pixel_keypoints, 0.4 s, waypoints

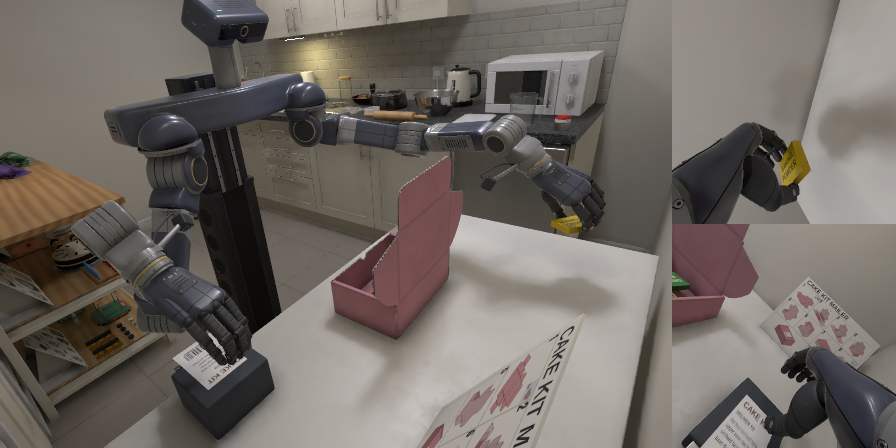R -173 182 581, 26 89 37, 87 -5 -50, 65, tips 15 7 124, 21 86 126, 4 87 126, -13 87 122, -27 89 109. L 510 -7 807, 57 65 49, -38 -32 87, 40, tips 14 -18 124, 21 -74 125, 4 -72 125, -12 -67 122, -28 -69 109. Base. Camera 546, -11 -89 -45

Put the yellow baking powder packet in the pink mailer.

R356576501368669503409678499t500500500i500500500m500500500r500500500l500500500 L719434501725488492745498509t501487498i500510498m501502499r500500500l500500500 B443500500
